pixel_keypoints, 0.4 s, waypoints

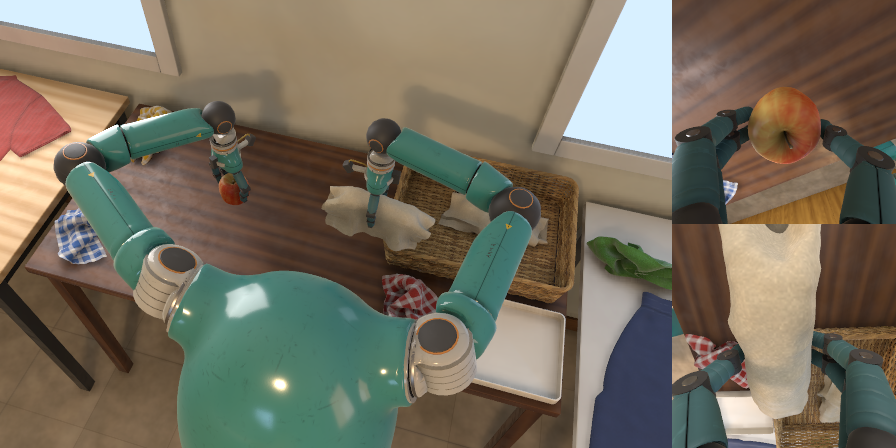R 94 -43 1370, -2 58 81, 26 -78 56, 63, tips 0 -48 145, 12 31 147, -12 32 147. L -256 -93 1444, -1 58 81, 66 61 -43, 66, tips 0 43 145, 12 -40 147, -12 -39 146. Base. Camera 2050, 2 -58 -81

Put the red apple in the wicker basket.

R585417506576484509582451503t500508500i500495499m500493499 L390394500405455502389430498t500490499i500506500m500509499 B500500500
